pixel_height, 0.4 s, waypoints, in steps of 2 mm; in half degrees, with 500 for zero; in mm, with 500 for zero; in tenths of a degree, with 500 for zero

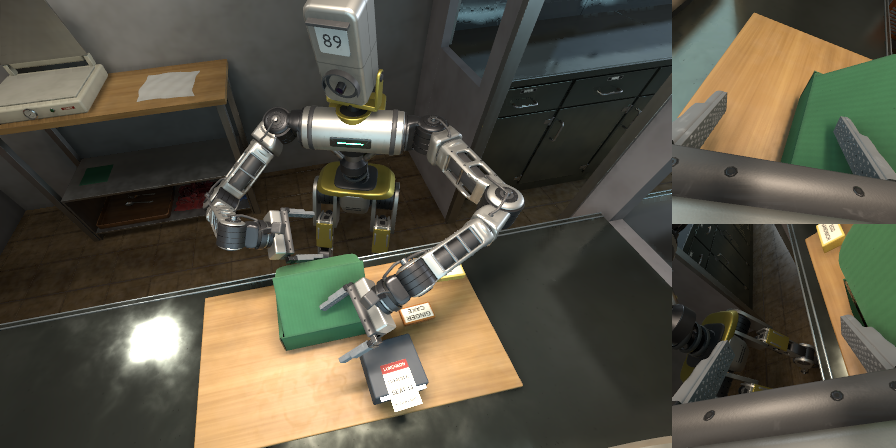R -85 655 494, 81 48 32, 20 30 -93, 109. L -28 671 249, -78 56 -28, -35 -2 94, 109. Base. Camera 1731, -3 78 63, 100 4 0

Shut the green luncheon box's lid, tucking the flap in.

R313248525474499498501 L334331525499501498501
